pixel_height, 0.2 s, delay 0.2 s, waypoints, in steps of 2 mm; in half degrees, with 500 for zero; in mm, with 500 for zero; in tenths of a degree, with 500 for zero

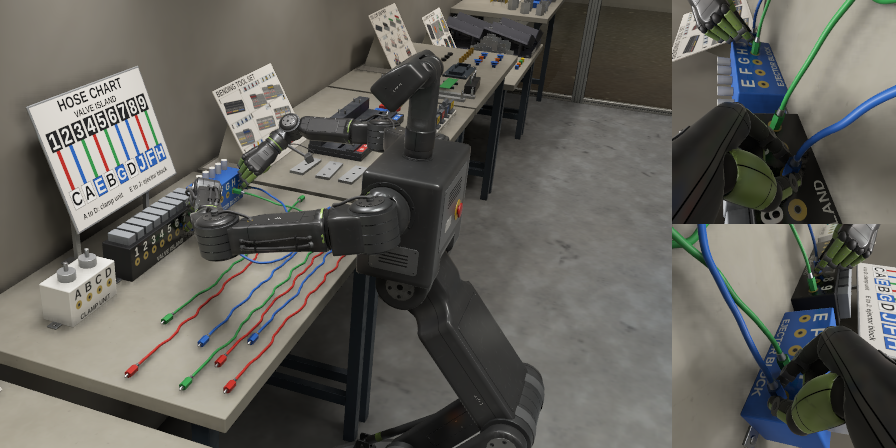R -228 902 2149, -55 81 18, -35 -3 -94, 0, tips 15 36 124, 16 58 125, 7 45 62, -10 43 56, -22 41 51. L -339 902 1858, -57 78 24, -33 4 -94, 1, tips 16 -35 124, 17 -57 126, 7 -45 62, -10 -43 56, -22 -42 51. Base. Camera 1804, 2 43 90, 100 -5 0

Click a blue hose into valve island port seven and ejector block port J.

R240184450500501502499t503528487i505472486m500500501r500500500l501500500 L184225450500499501499t503472487i505529484m500500500r500500500l501500500 B500500500
